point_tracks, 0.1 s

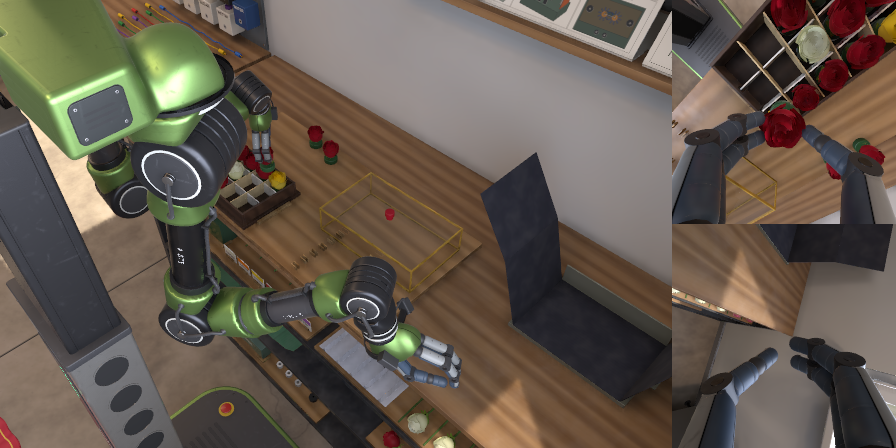R 182 255 1032, 78 56 28, 57 -45 -68, 13, tips 0 -15 146, 12 14 146, -12 14 147. L -181 -189 1608, 4 70 71, 5 -71 70, 39, tips 0 28 145, 12 -29 147, -12 -27 146. Base. Camera 1164, -3 -70 -71
0: (390.1, 339.5, 0.999)
1: (438.0, 379.2, 1.043)
2: (451.5, 373.6, 1.021)
3: (0.000, -0.015, 0.146)
4: (0.012, 0.014, 0.146)
5: (-0.012, 0.014, 0.147)
10: (259.1, 111.3, 1.522)
11: (266.3, 142.7, 1.628)
12: (263.4, 157.1, 1.587)
13: (0.000, 0.028, 0.145)
14: (0.012, -0.029, 0.147)
15: (-0.012, -0.027, 0.146)
base: (0.000, 0.000, 0.000)

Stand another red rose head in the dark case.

0: (390.2, 339.6, 0.999)
1: (438.0, 379.3, 1.043)
2: (451.5, 373.8, 1.021)
10: (239.8, 118.1, 1.536)
11: (247.3, 150.6, 1.637)
12: (244.9, 161.4, 1.606)
13: (0.000, 0.020, 0.143)
14: (0.012, -0.021, 0.145)
15: (-0.012, -0.021, 0.144)
